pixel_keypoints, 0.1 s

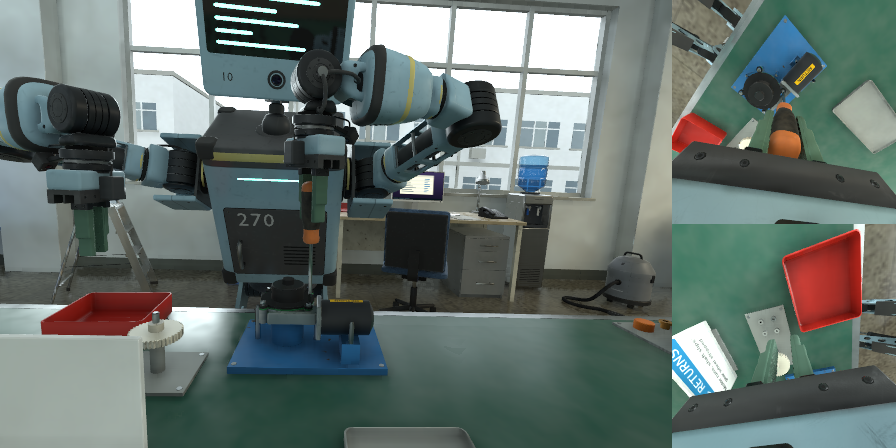R -389 36 546, -4 99 14, -3 -14 99, 19. L -39 -17 555, -4 99 16, 54 15 -83, 29. Base. Camera 318, 4 -99 -15

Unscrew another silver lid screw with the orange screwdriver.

R254420500 L477371500476484518475482481 B500500500
